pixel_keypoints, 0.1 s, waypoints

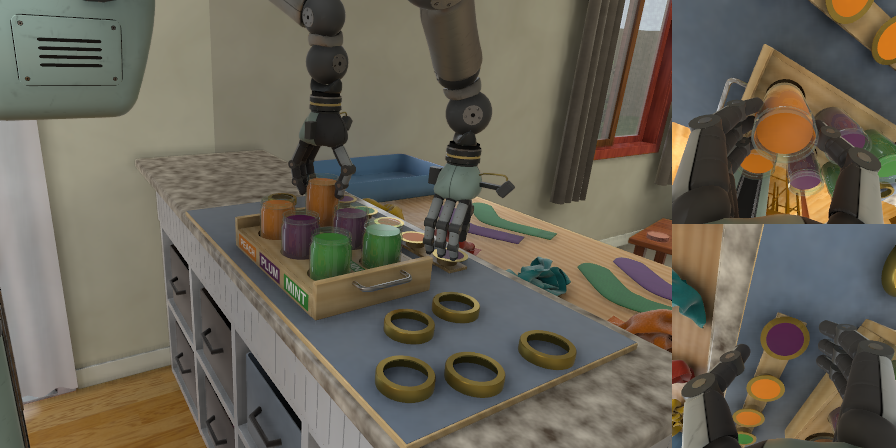R 215 31 944, -5 95 32, -56 24 -79, 80, tips 0 -50 145, 23 47 147, 0 48 147, -23 47 146. L -27 -72 999, -5 94 33, 82 23 -52, 61, tips 0 40 144, 23 -32 147, 0 -38 147, -23 -30 146. Camera 399, 4 -94 -34

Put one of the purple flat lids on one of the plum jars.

R622429500624513498605534502t500500500i500500500m500499500r500500500 L488367506499462509472453502t500469492i500518496m500519497r500516496
